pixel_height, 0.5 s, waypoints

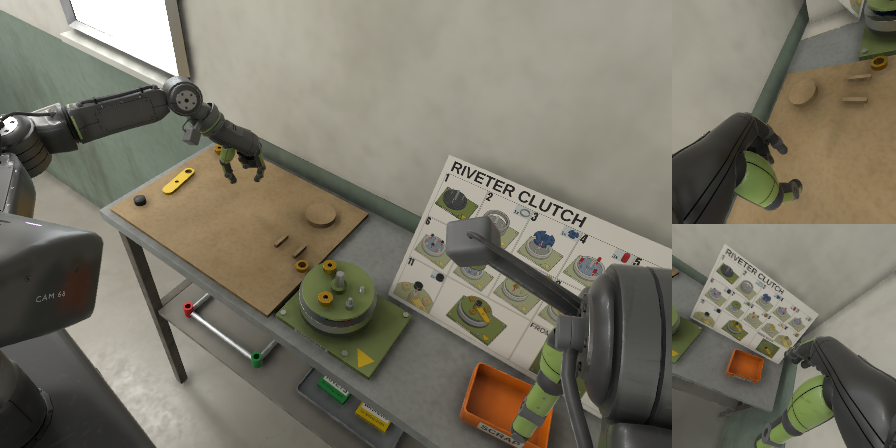R 211 354 184, 0 100 0, 67 0 74, 96, tips 15 -12 123, 21 106 124, 4 106 125, -13 107 122, -28 104 102. L -161 650 792, 0 100 0, -99 0 -17, 22, tips 15 -21 124, 15 -73 125, 6 -44 74, -10 -40 66, -22 -39 59. Base. Camera 736, 5 70 71, 100 -7 0

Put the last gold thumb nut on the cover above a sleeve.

R552376383 L217139068501432501499t500500500i500500500m500500500r500500499l500500499 B500500500
